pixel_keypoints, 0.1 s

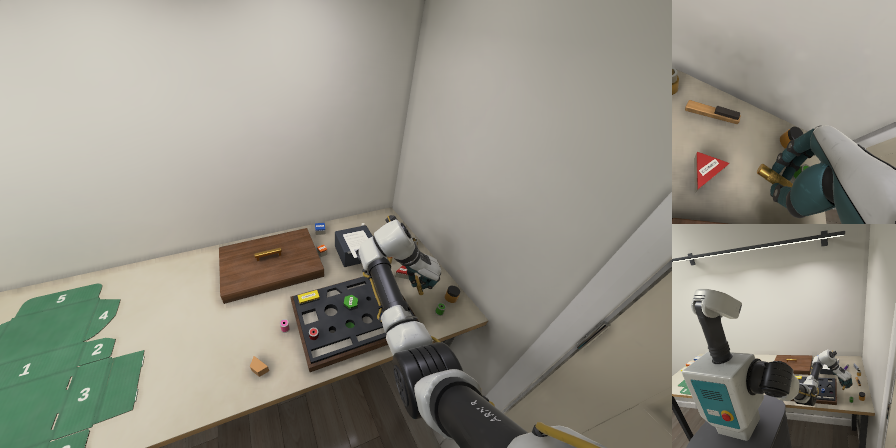R 242 173 804, -1 78 63, 100 -2 4, 9, tips 15 35 124, 24 59 126, 6 59 125, -10 42 56, -22 41 51. Base. Camera 706, 0 -77 -63

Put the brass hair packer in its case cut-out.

R589543477577588478584586481t501513496i499494498m500493497r500502499l500500500 B500500500
